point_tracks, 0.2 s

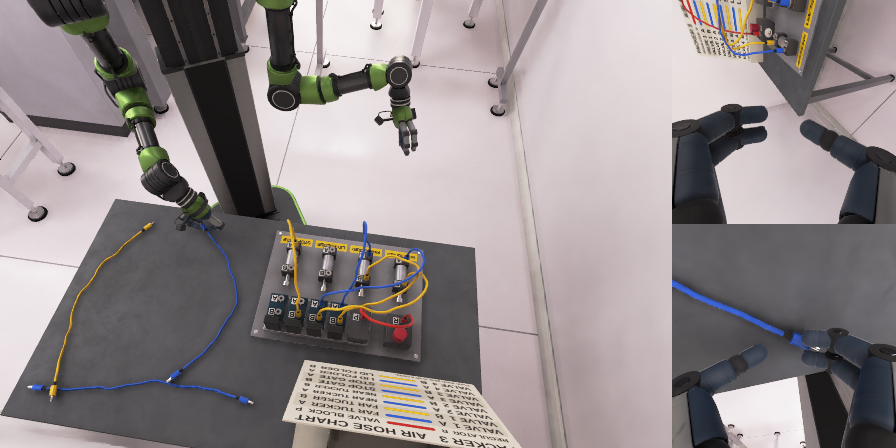R -409 12 1200, -2 51 86, -94 -30 15, 32, tips 0 -25 129, 12 25 130, -12 24 130. L 220 -212 1147, 17 98 -3, 0 3 100, 31, tips 0 24 129, 12 -24 130, -12 -24 130. Base. Camera 1073, 2 -51 -86
0: (194.4, 205.8, 1.097)
1: (212.9, 229.2, 1.196)
2: (198.2, 224.3, 1.204)
3: (0.000, -0.025, 0.129)
4: (0.012, 0.025, 0.130)
5: (-0.012, 0.024, 0.130)
10: (400.7, 113.9, 1.151)
11: (406.3, 154.4, 1.173)
12: (409.5, 150.8, 1.122)
13: (0.000, 0.024, 0.129)
14: (0.012, -0.024, 0.130)
15: (-0.012, -0.024, 0.130)
base: (0.000, 0.000, 0.000)

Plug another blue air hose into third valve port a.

0: (193.3, 204.4, 1.090)
1: (212.2, 226.2, 1.192)
2: (197.1, 225.0, 1.193)
3: (0.000, -0.024, 0.128)
4: (0.012, 0.024, 0.130)
10: (400.8, 113.9, 1.151)
11: (406.3, 154.5, 1.173)
12: (409.5, 150.8, 1.122)
13: (0.000, 0.024, 0.130)
